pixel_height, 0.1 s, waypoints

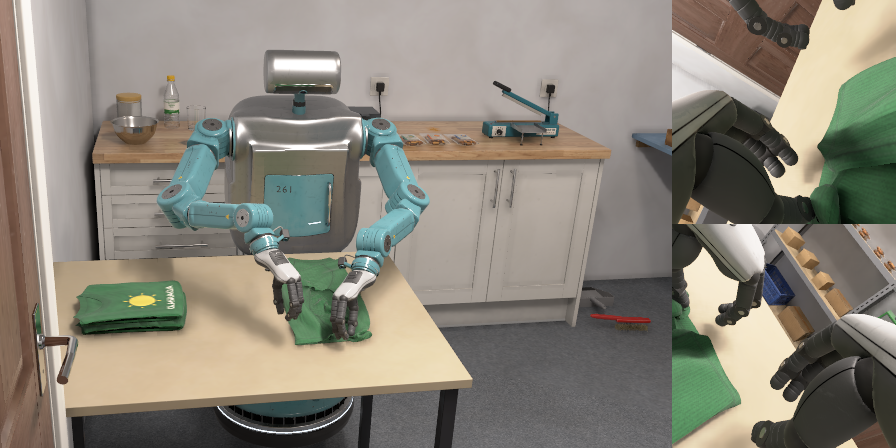R -71 784 1536, 5 99 -15, 60 -15 -79, 31, tips 15 24 124, 21 70 125, 4 69 126. L 63 828 1536, 4 94 -33, 50 27 82, 31, tips 15 -24 125, 21 -70 126, 4 -69 125. Base. Camera 856, 2 35 94, 100 -5 0

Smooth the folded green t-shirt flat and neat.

R285310073500500500499t500500500i500500500m500500500 L346321052501500500499t500500500i500499500m500500500 B500500500
